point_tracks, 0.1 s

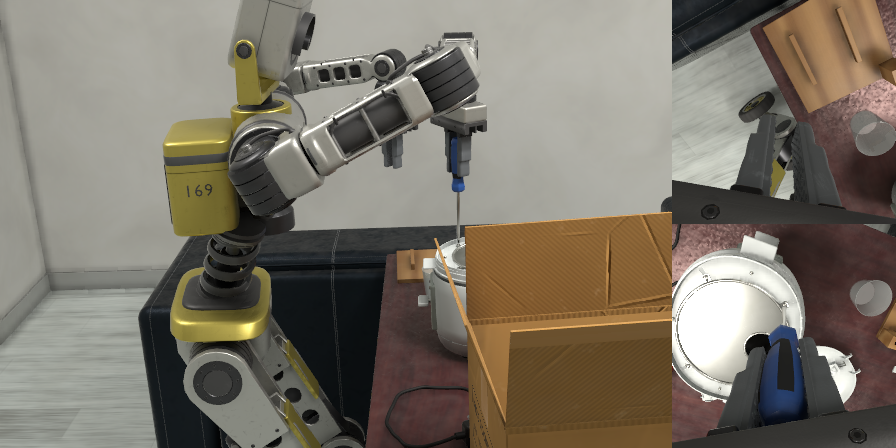R 218 -102 1734, 4 94 33, -45 -28 85, 24. L 123 -134 2088, 6 94 33, 71 19 -67, 15. Base. Camera 817, -7 -94 -33
0: (457.0, 100.2, 1.695)
1: (463.9, 169.1, 1.716)
2: (450.2, 163.5, 1.753)
10: (389.5, 105.9, 2.048)
11: (398.0, 161.8, 2.076)
12: (385.9, 159.5, 2.099)
base: (0.000, 0.000, 0.000)

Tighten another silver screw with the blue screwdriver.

0: (457.3, 100.5, 1.694)
1: (462.3, 167.2, 1.728)
2: (452.4, 165.8, 1.739)
10: (389.3, 106.0, 2.048)
11: (397.8, 161.9, 2.076)
12: (385.7, 159.6, 2.099)
